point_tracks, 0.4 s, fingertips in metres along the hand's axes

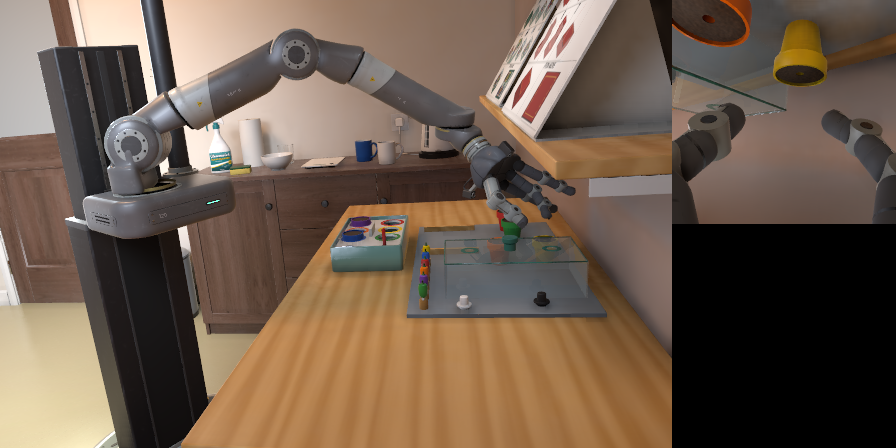R 409 -22 1127, 49 76 -43, 80 -19 57, 62, tips 0 -44 176, 30 125 157, 0 41 178, -30 125 157. Base. Camera 422, -9 -96 -26
0: (495.3, 171.3, 1.178)
1: (518.6, 216.2, 1.104)
2: (541.7, 209.2, 1.151)
3 thumb: (0.000, -0.044, 0.176)
4 index: (0.030, 0.125, 0.157)
5 middle: (0.000, 0.041, 0.178)
6 ring: (-0.030, 0.125, 0.157)
base: (0.000, 0.000, 0.000)

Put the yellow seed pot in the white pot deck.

0: (504.7, 183.0, 1.180)
1: (530.1, 227.6, 1.103)
2: (552.9, 219.6, 1.150)
3 thumb: (0.000, -0.045, 0.176)
5 middle: (0.000, 0.042, 0.178)
6 ring: (-0.030, 0.124, 0.157)
